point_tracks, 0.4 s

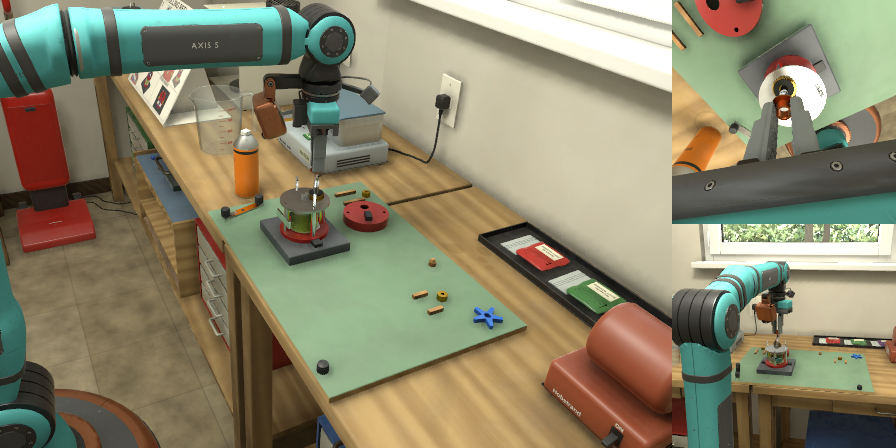R -33 -110 1046, -6 85 52, 18 52 -83, 15. Camera 621, 6 -85 -52
0: (319.5, 96.6, 0.983)
1: (315.1, 157.3, 1.060)
2: (318.1, 165.7, 1.031)

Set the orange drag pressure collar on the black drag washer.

0: (318.5, 111.8, 0.997)
1: (314.8, 172.5, 1.068)
2: (316.5, 177.5, 1.051)
